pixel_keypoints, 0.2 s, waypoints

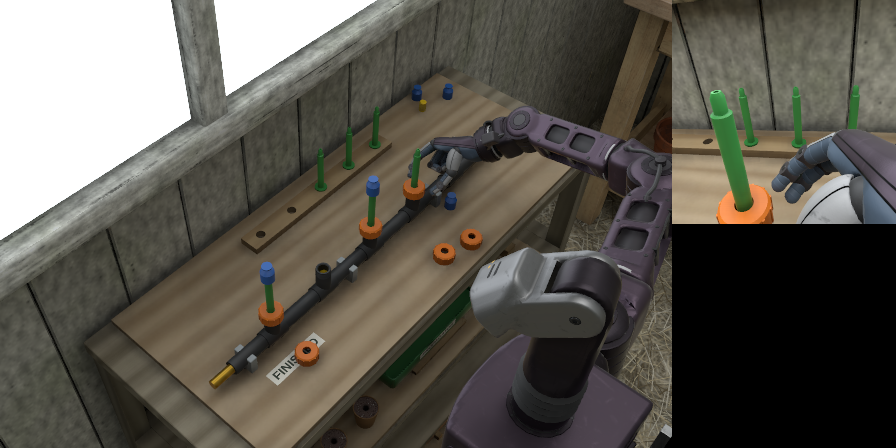R 158 -77 1403, -56 80 23, -62 -58 52, 39, tips 13 13 105, 20 65 105, 5 66 105, -8 33 55, -18 33 50. Base. Camera 1960, 1 -67 -74

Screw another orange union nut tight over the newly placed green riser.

R618344506592441505568412507t500500500i500500500m500500500r500501500l501500499 B500500500
